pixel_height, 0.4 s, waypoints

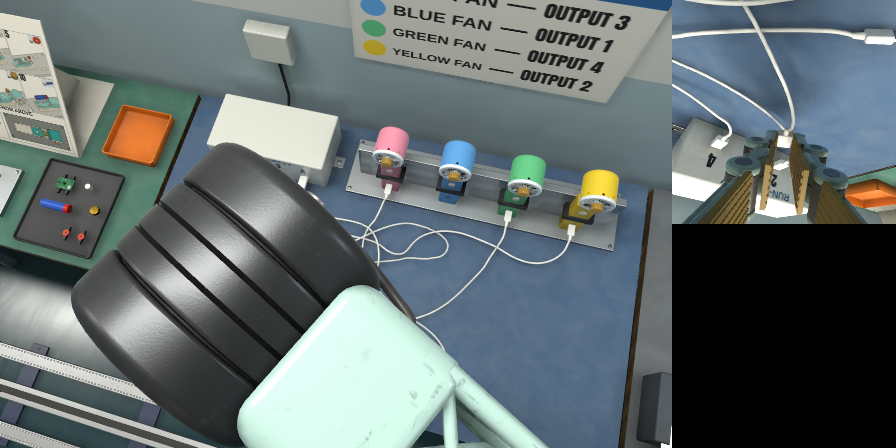R -218 989 366, -19 70 69, -96 -1 -26, 15. Base. Camera 1060, -8 94 34, 100 9 0

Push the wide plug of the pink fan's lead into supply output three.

R265201065501535499493 B500500500
